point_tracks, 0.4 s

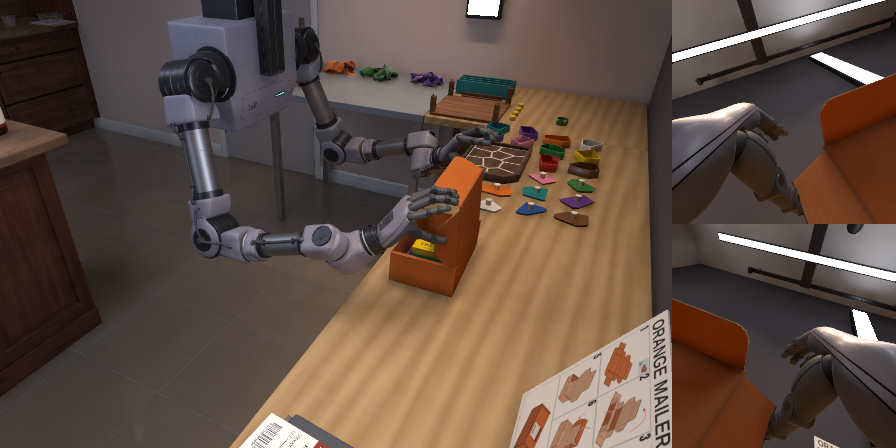R 222 -13 995, 99 10 -1, 8 -86 -51, 89, tips 11 -6 124, 25 98 125, 5 99 126, -15 98 122, -39 97 106. L 374 -167 1250, 64 46 -61, -4 82 57, 87, tips 11 6 124, 25 -95 127, 5 -98 125, -15 -99 121, -38 -95 107. Base. Camera 1551, 0 -86 -51
0: (385.8, 210.5, 0.996)
1: (439.9, 239.2, 1.022)
2: (450.5, 192.5, 0.967)
3: (0.011, -0.006, 0.124)
4: (0.025, 0.098, 0.125)
5: (0.005, 0.099, 0.126)
6: (-0.015, 0.098, 0.122)
7: (-0.039, 0.097, 0.106)
10: (445.8, 140.2, 1.324)
11: (478.2, 175.8, 1.281)
12: (487.2, 137.9, 1.220)
13: (0.011, 0.006, 0.124)
14: (0.025, -0.095, 0.127)
15: (0.005, -0.098, 0.125)
16: (-0.015, -0.099, 0.121)
17: (-0.038, -0.095, 0.107)
base: (0.000, 0.000, 0.000)

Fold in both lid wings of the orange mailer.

0: (380.3, 203.2, 1.033)
1: (434.6, 230.1, 1.051)
2: (442.0, 184.9, 0.995)
3: (0.019, -0.004, 0.125)
4: (0.025, 0.099, 0.125)
7: (-0.039, 0.096, 0.106)
10: (432.9, 144.3, 1.312)
11: (467.8, 176.5, 1.265)
12: (474.5, 141.0, 1.212)
13: (0.015, -0.006, 0.126)
14: (0.025, -0.098, 0.127)
15: (0.005, -0.095, 0.126)
16: (-0.016, -0.099, 0.122)
17: (-0.038, -0.098, 0.105)
